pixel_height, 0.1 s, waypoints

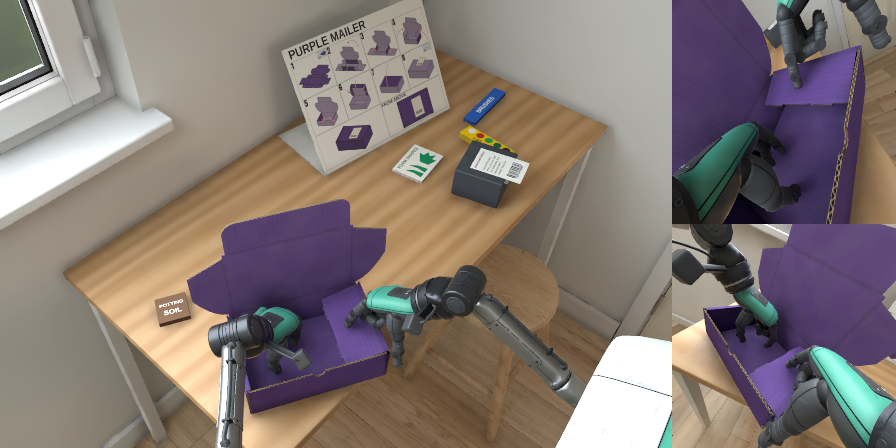R 66 939 605, -23 96 -17, -74 -6 67, 69, tips 15 -12 123, 15 100 125, 6 44 75, -10 40 66, -22 39 60. L -87 997 613, 1 100 0, -43 1 -90, 31, tips 15 -15 124, 15 -78 125, 6 -43 74, -10 -40 66, -22 -39 60. Base. Camera 1014, 0 73 68, 100 0 0

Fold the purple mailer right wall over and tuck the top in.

R375335074507476491498t500501500i500498500m500500500l500500499 L285356008499499500499t501499501i500501500m500500500r500500500l500500500 B500500500
